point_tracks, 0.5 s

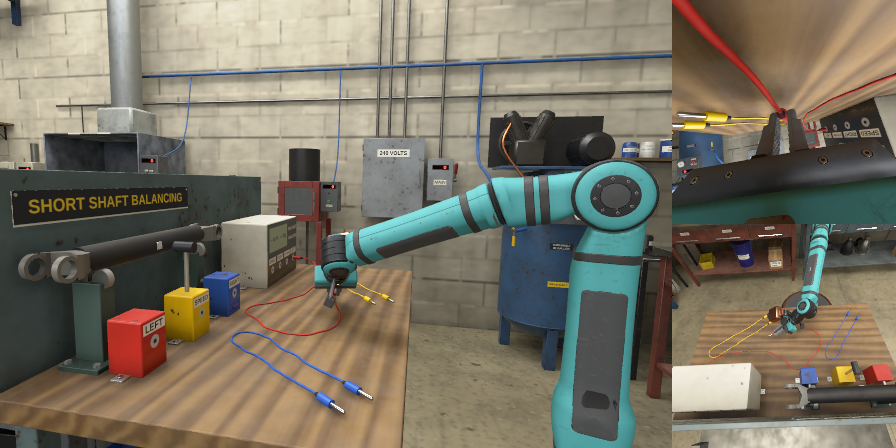R -7 192 1131, -6 53 85, -100 -1 -6, 12. Base. Camera 351, 2 -99 -11
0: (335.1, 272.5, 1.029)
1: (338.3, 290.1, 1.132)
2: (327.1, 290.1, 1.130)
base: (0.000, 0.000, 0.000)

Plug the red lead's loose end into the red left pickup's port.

0: (328.0, 264.4, 0.924)
1: (318.5, 284.7, 1.024)
2: (311.1, 285.3, 1.016)
